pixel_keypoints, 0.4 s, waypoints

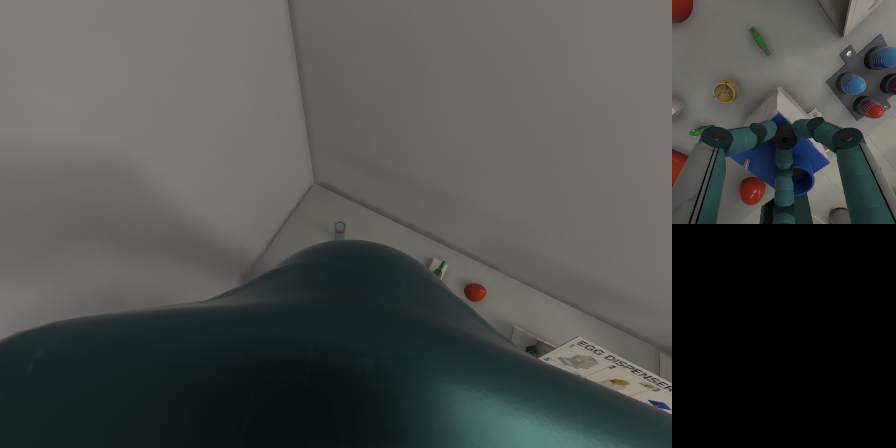R 436 408 713, 4 44 90, -22 88 -42, 20, tips 0 -18 151, 16 9 152, -16 9 152. Base. Camera 962, 0 -42 -91

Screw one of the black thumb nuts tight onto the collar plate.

R664704501644696492638702510t500519490i475485483m525486484 B500500500
